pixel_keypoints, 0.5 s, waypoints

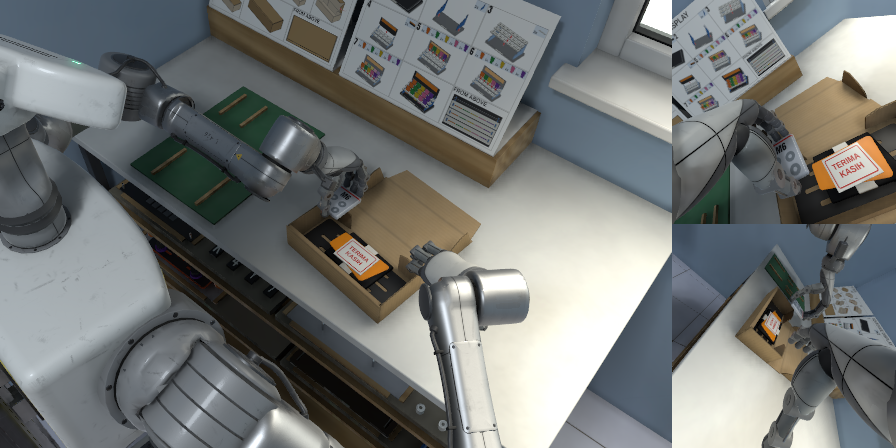R 189 126 1141, 23 42 88, -60 -65 46, 104, tips 7 -26 126, 25 129 124, 7 129 125, -12 129 121. L 14 -48 1301, 2 68 74, -70 54 -47, 68, tips 11 -5 134, 25 -89 135, 7 -90 135, -11 -90 132. Base. Camera 1854, 1 -64 -77

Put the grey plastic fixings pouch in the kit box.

R602572500t500499499i500500500m500500500r500500500 L526462483512543486538514480t499490500i500505500m500502500r500501500 B500500500
